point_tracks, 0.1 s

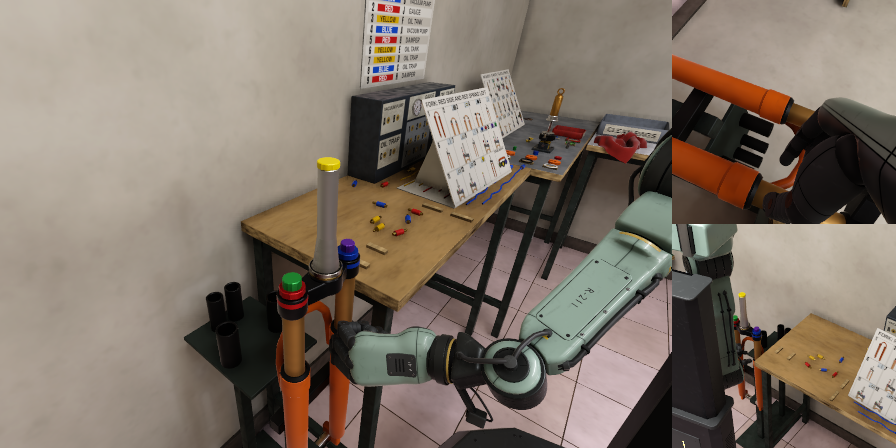R 30 196 625, -35 -12 93, -93 15 -33, 22, tips 19 27 149, 20 85 150, 8 52 89, -14 48 80. Base. Camera 622, 3 -88 -48
0: (385.0, 370.6, 0.513)
1: (363.1, 332.7, 0.632)
2: (340.9, 338.8, 0.618)
3: (0.019, 0.027, 0.149)
4: (0.020, 0.085, 0.150)
5: (0.008, 0.052, 0.089)
6: (-0.014, 0.048, 0.080)
base: (0.000, 0.000, 0.000)

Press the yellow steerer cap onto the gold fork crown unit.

0: (385.9, 368.2, 0.519)
1: (364.0, 330.7, 0.637)
2: (341.9, 336.7, 0.623)
3: (0.019, 0.028, 0.149)
4: (0.019, 0.086, 0.150)
5: (0.008, 0.052, 0.090)
